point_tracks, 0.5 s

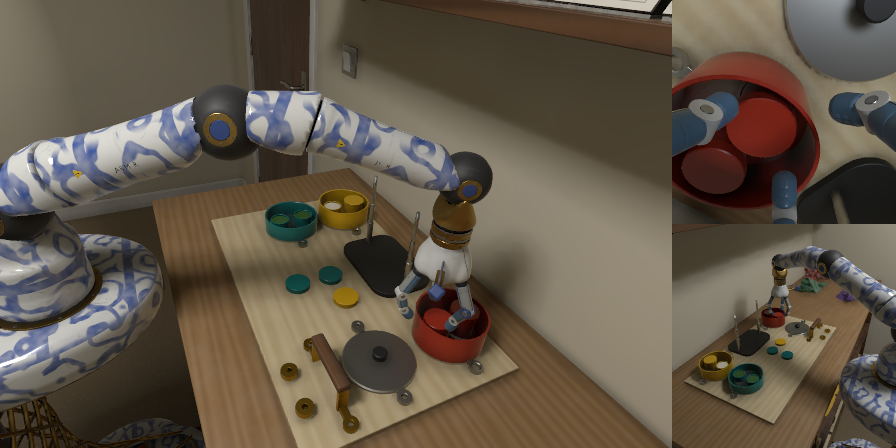R 164 147 701, -5 83 55, -64 -45 62, 64, tips 0 -40 147, 34 20 147, -35 20 147. Base. Camera 589, 5 -84 -54
0: (444.2, 252.9, 0.635)
1: (450.3, 322.7, 0.676)
2: (412.0, 294.6, 0.727)
3: (0.000, -0.040, 0.147)
4: (0.034, 0.020, 0.147)
5: (-0.035, 0.020, 0.147)
base: (0.000, 0.000, 0.000)

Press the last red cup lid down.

0: (442.4, 246.1, 0.646)
1: (442.9, 309.0, 0.704)
2: (407.7, 278.7, 0.749)
